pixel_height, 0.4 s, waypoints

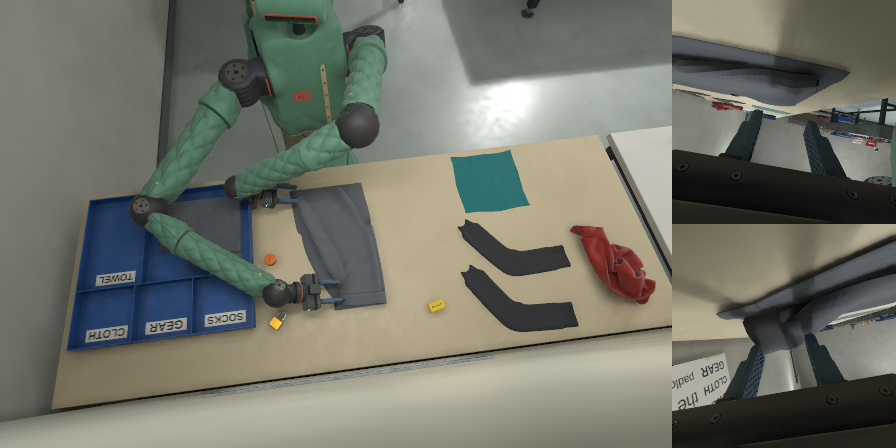R -23 1181 234, 90 42 11, -12 0 99, 48. L -184 1169 592, 87 47 11, -13 0 99, 48. Base. Camera 1237, -2 93 37, 100 2 0

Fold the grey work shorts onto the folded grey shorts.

R324287100495499540500 L289189111495500536500 B500500500
